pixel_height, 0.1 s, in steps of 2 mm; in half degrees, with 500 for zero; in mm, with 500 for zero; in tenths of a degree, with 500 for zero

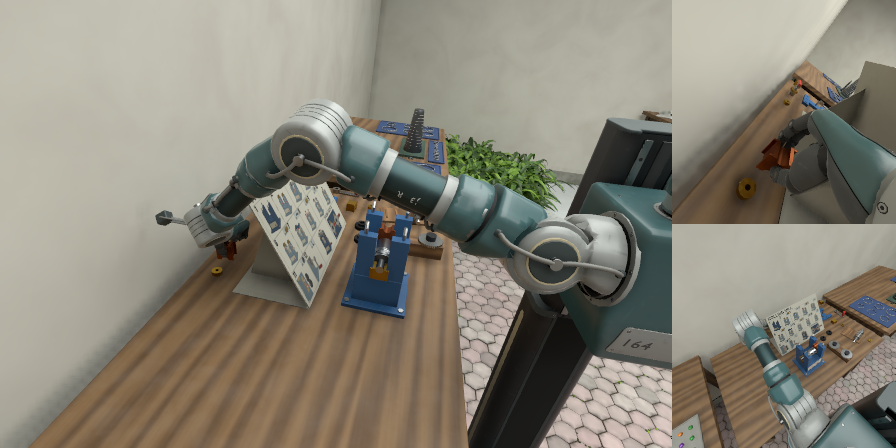R -234 533 792, -5 95 30, 12 -30 95, 24, tips 14 26 124, 24 65 125, 7 65 125, -10 41 56, -22 41 51. Base. Camera 1362, 4 49 87, 100 -8 0

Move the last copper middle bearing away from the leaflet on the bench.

R223249415500500500485t503525492i498489497m499490497r500502499l500501499 B500500500
